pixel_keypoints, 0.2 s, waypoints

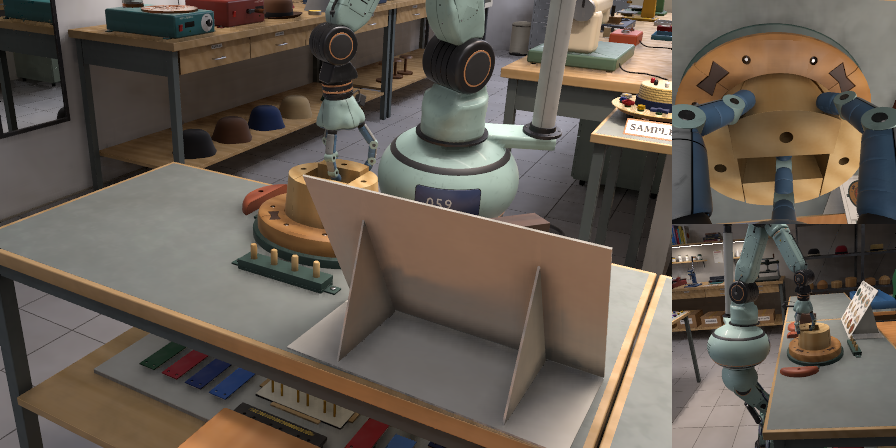R 20 -116 1437, 10 90 42, 52 31 -79, 62, tips 0 -38 147, 33 23 147, -34 19 150. Base. Camera 591, 2 -92 -39

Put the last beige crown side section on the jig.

R503336503500414499518427507t500507499i488498498m517491495 B500500500
